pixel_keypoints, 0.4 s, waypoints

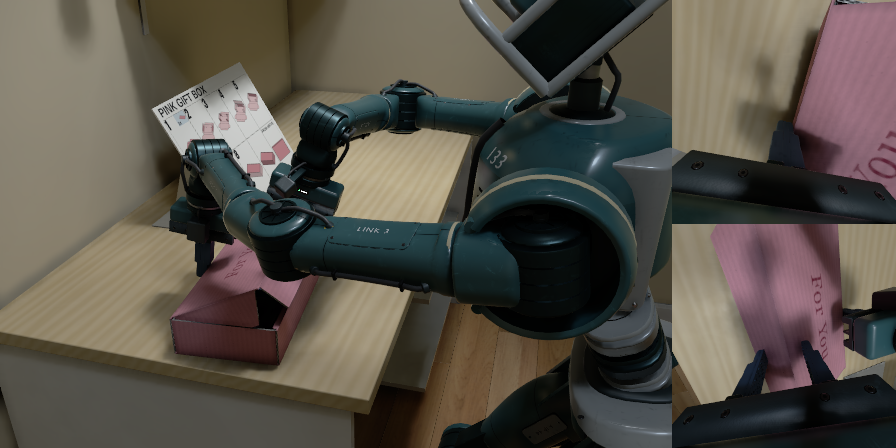R -75 28 1115, -28 83 48, -94 -35 6, 48. L -230 78 1175, -13 88 46, 97 21 -12, 0. Base. Camera 1441, -2 -90 -44

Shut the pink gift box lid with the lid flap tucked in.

R474439505468541506433518504 L371474500373567500362564500
